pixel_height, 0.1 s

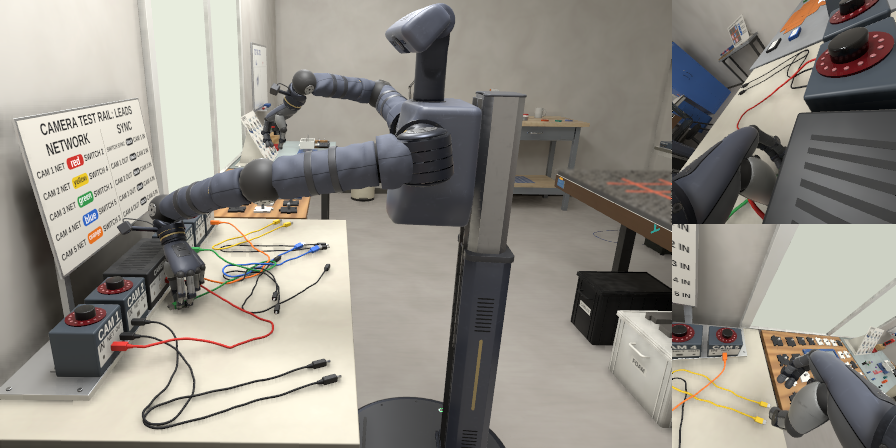R -192 246 1570, -5 100 -5, -76 0 65, 34, tips 15 22 124, 23 71 125, 6 71 125, -10 40 66, -21 39 59. L -356 530 1032, -5 100 -5, -67 0 74, 12, tips 15 -35 123, 23 -61 125, 6 -61 124, -10 -40 63, -21 -39 57. Base. Camera 544, 0 31 95, 100 -1 0

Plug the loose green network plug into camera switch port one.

R274143298500500500499t500500500i500500500m500500500r500500500l499500499 L179300013500500500510t499507502i500496500m500497502r500500503l500500503 B500500500
